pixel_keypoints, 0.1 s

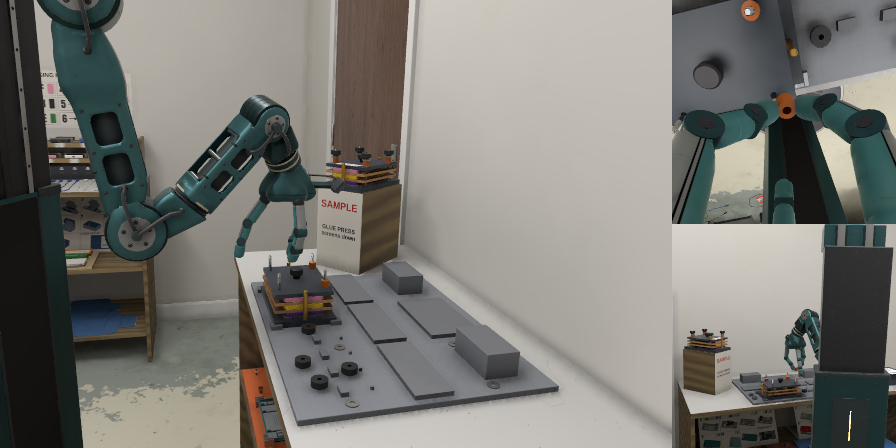R -88 48 962, -2 99 17, -45 14 -88, 61, tips 0 -13 153, 16 9 155, -74 42 152. Base. Camera 425, 3 -97 -24

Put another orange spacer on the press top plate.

R439452510449544507426556512t500502499i498499499m500500500 B500500500
